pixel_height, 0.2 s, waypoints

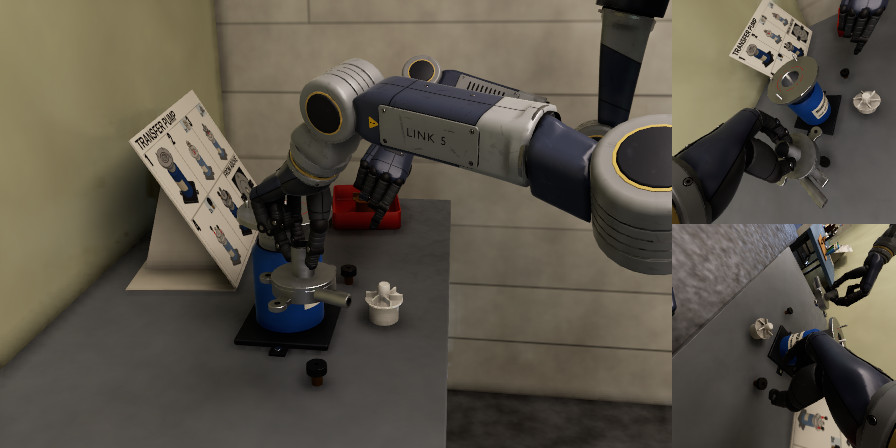R 61 410 1076, -33 94 8, -22 0 -98, 29, tips 15 16 124, 15 77 126, 7 43 74, -10 40 66, -21 39 60. L -49 345 780, 0 100 0, 59 0 -81, 19, tips 15 -28 124, 23 -63 125, 6 -63 125, -10 -43 55, -22 -42 50. Base. Camera 538, -1 37 93, 100 2 0

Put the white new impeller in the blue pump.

R380226126499488501501t500500500m500500500r500500500l500500500 L301251194500500500485t503476492i498512496m500510496r500500500l500500500 B500500500
